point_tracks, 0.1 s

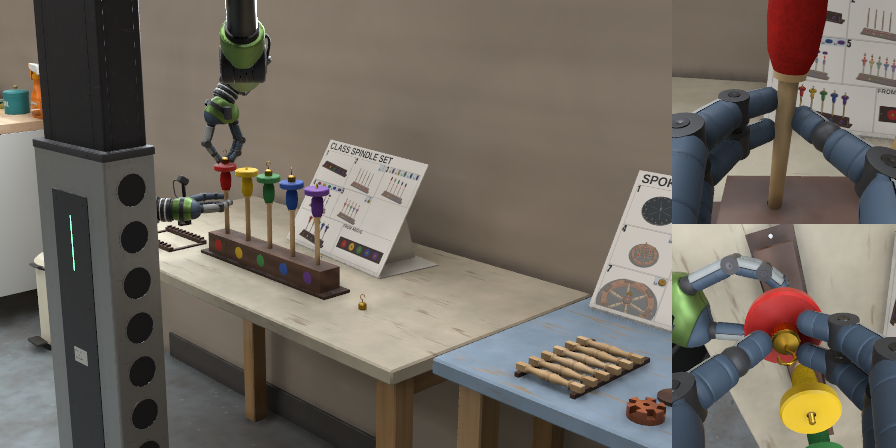R -284 -171 2441, 3 96 29, 85 -18 50, 15, tips 0 -16 145, 12 17 146, -12 15 146. L -287 -57 2470, 80 -16 58, 60 21 -77, 7, tips 0 13 145, 12 -11 146, -12 -11 147. Base. Camera 740, 0 -96 -26
0: (220.3, 108.9, 2.406)
1: (217.2, 156.7, 2.432)
2: (229.6, 154.7, 2.450)
3: (0.000, -0.016, 0.145)
4: (0.012, 0.017, 0.146)
5: (-0.012, 0.015, 0.146)
10: (182.0, 208.0, 2.400)
11: (226.2, 202.0, 2.460)
12: (220.9, 200.0, 2.480)
13: (0.000, 0.013, 0.145)
14: (0.012, -0.011, 0.146)
15: (-0.012, -0.011, 0.147)
base: (0.000, 0.000, 0.000)

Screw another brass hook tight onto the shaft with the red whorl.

0: (220.6, 108.6, 2.405)
1: (218.4, 156.6, 2.428)
2: (228.2, 154.2, 2.452)
3: (0.000, -0.018, 0.145)
4: (0.012, 0.013, 0.146)
5: (-0.012, 0.014, 0.147)
10: (180.3, 207.1, 2.407)
11: (225.2, 201.7, 2.462)
12: (221.7, 200.1, 2.478)
13: (0.000, 0.002, 0.140)
14: (0.012, -0.002, 0.142)
15: (-0.012, 0.000, 0.142)
